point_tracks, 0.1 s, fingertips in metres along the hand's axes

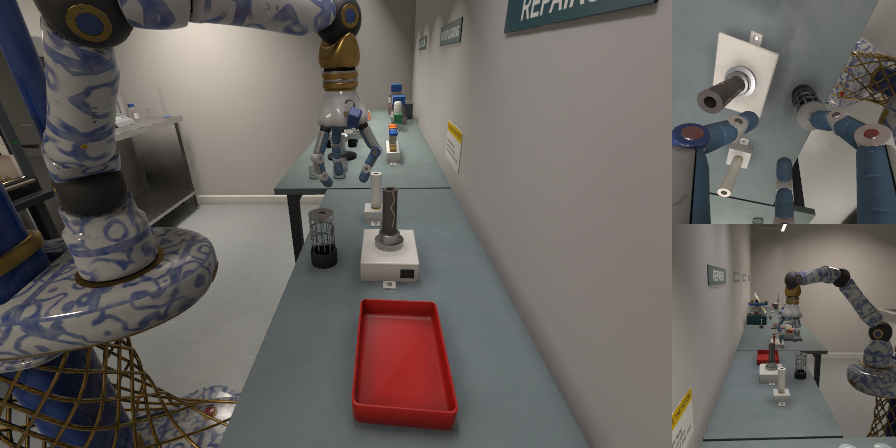R 15 -94 628, 5 90 44, -95 -9 30, 60, tips 0 -38 146, 33 19 146, -33 19 146. Camera 388, -5 -90 -44
0: (340.1, 106.5, 0.576)
1: (363.4, 174.4, 0.617)
2: (322.8, 172.2, 0.640)
3 thumb: (0.000, -0.038, 0.146)
4 index: (0.033, 0.019, 0.146)
5 middle: (-0.033, 0.019, 0.146)

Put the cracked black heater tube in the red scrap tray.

0: (374.6, 99.6, 0.566)
1: (394.3, 170.9, 0.596)
2: (355.9, 165.8, 0.638)
3 thumb: (0.000, -0.037, 0.146)
4 index: (0.034, 0.019, 0.146)
